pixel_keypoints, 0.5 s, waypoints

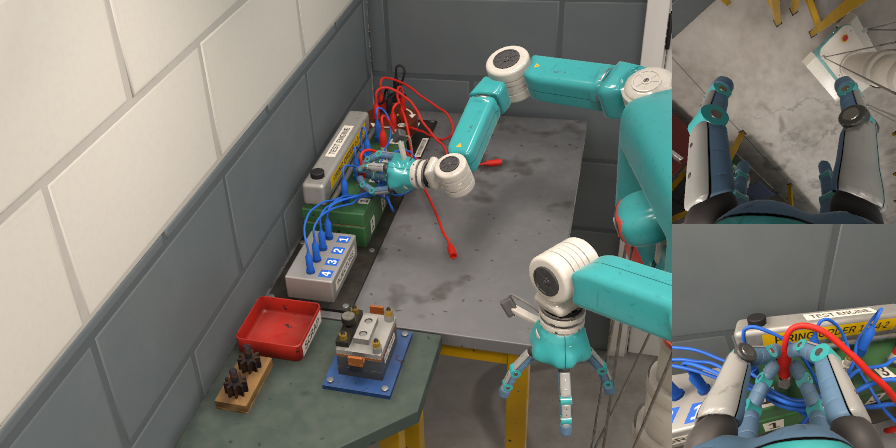R 59 -112 1841, -84 -7 54, 51 25 82, 14, tips 0 -11 122, 12 0 122, 0 16 122, -15 0 122. L 314 236 1223, 9 83 56, 4 -56 83, 126, tips 0 73 123, 73 0 123, 0 -73 123, -73 0 123. Base. Camera 1881, -9 -83 -55

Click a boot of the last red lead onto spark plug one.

R576438507525435512530439505t500520487i472500479m500470480r529500480 L721650500710693500727803500
